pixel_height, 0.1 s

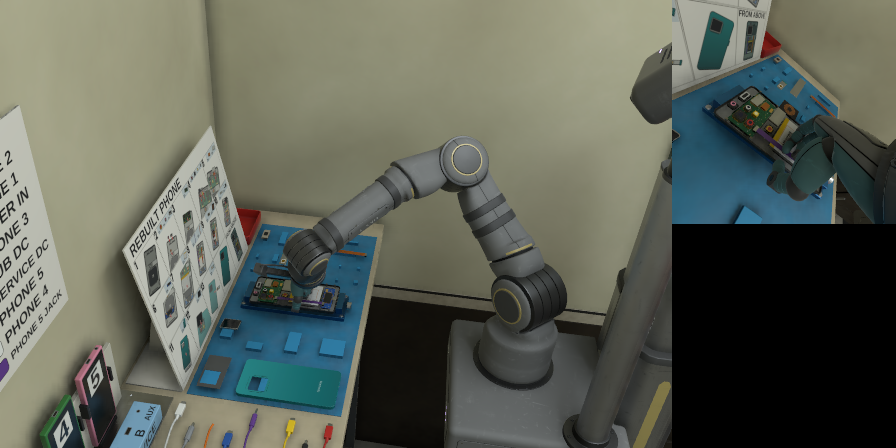R -49 901 1019, -15 98 -10, 20 13 97, 5, tips 15 26 90, 15 50 89, 6 37 62. Base. Camera 928, 2 57 82, 100 -3 0

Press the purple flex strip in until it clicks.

R297304032497500500503t500500500i498506507m500500500 B500500500
